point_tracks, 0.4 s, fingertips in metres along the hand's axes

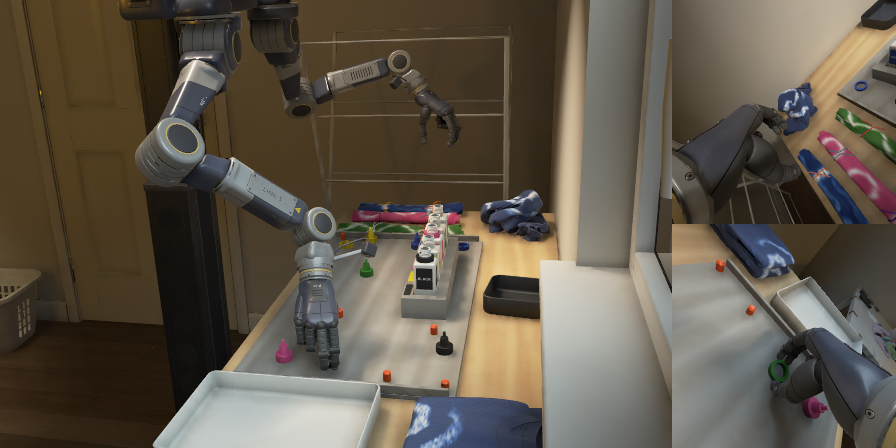R -13 239 1343, 5 95 32, 4 31 -95, 34, tips 15 22 124, 24 70 125, 6 70 125, -10 40 66, -22 39 59. L 282 -230 2050, 5 95 31, -88 -10 46, 60, tips 15 -9 124, 24 -84 125, 7 -84 125, -10 -40 66, -22 -39 60. Base. Camera 674, -5 -95 -32
0: (324.0, 294.3, 1.305)
1: (327.2, 348.2, 1.368)
2: (328.1, 362.5, 1.317)
3 thumb: (0.015, 0.022, 0.124)
4 index: (0.024, 0.070, 0.125)
5 middle: (0.006, 0.070, 0.125)
6 ring: (-0.010, 0.040, 0.066)
7 little: (-0.022, 0.039, 0.059)
10: (436.5, 96.0, 2.013)
11: (423.4, 138.8, 2.068)
12: (450.8, 140.2, 2.032)
13 thumb: (0.015, -0.009, 0.124)
14 index: (0.024, -0.084, 0.125)
15 middle: (0.007, -0.084, 0.125)
16 ring: (-0.010, -0.040, 0.066)
17 little: (-0.022, -0.039, 0.060)
base: (0.000, 0.000, 0.000)

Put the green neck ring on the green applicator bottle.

0: (324.1, 294.9, 1.305)
1: (327.5, 351.0, 1.360)
2: (328.1, 360.6, 1.326)
3 thumb: (0.016, 0.027, 0.124)
4 index: (0.023, 0.066, 0.125)
5 middle: (0.006, 0.067, 0.125)
7 little: (-0.021, 0.039, 0.059)
10: (436.7, 96.1, 2.013)
11: (423.6, 138.9, 2.069)
12: (451.0, 140.3, 2.032)
17 little: (-0.021, -0.039, 0.060)
